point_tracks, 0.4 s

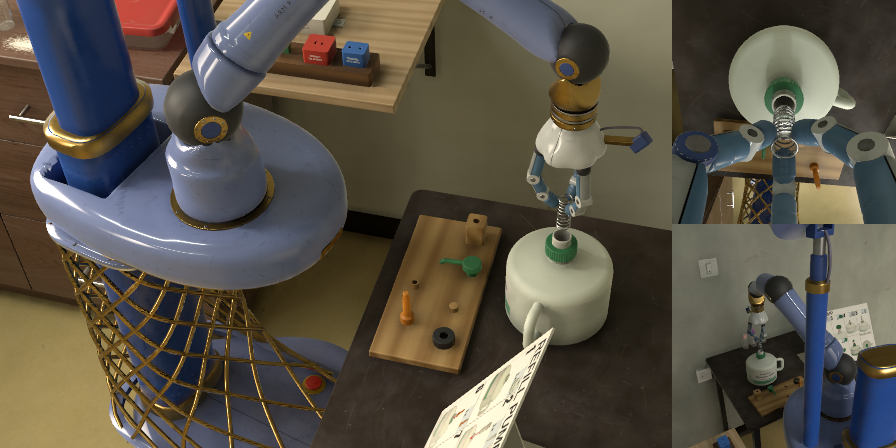R 322 -35 1537, 9 70 71, -67 57 -48, 15, tips 0 -15 146, 13 7 146, -14 8 146. Base. Camera 1328, -9 -70 -71
0: (570.9, 133.1, 1.452)
1: (572.2, 191.3, 1.546)
2: (558.1, 205.1, 1.529)
3: (0.000, -0.015, 0.146)
4: (0.013, 0.007, 0.146)
5: (-0.014, 0.008, 0.146)
base: (0.000, 0.000, 0.000)

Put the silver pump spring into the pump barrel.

0: (569.4, 142.6, 1.465)
1: (568.6, 202.7, 1.554)
2: (560.5, 210.7, 1.545)
3: (0.000, -0.006, 0.142)
4: (0.002, 0.001, 0.140)
5: (-0.003, 0.002, 0.141)
